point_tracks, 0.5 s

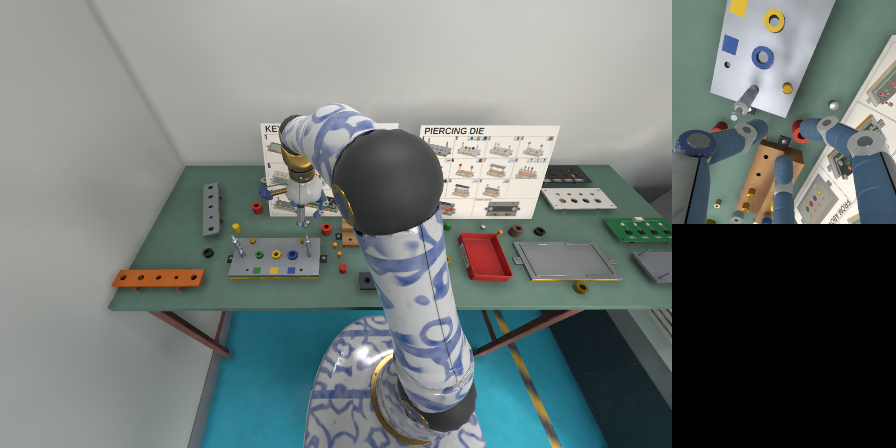R -79 -21 698, -2 61 79, 16 -78 61, 33, tips 0 -25 147, 22 12 147, -21 12 147. Base. Camera 687, 0 -61 -79
0: (302.5, 183.1, 0.604)
1: (303.9, 222.9, 0.682)
2: (308.2, 208.1, 0.715)
3: (0.000, -0.025, 0.147)
4: (0.022, 0.012, 0.147)
5: (-0.021, 0.012, 0.147)
base: (0.000, 0.000, 0.000)

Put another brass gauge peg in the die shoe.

0: (349.2, 184.7, 0.617)
1: (346.4, 223.8, 0.695)
2: (347.8, 209.1, 0.728)
4: (0.021, 0.012, 0.147)
5: (-0.021, 0.012, 0.146)
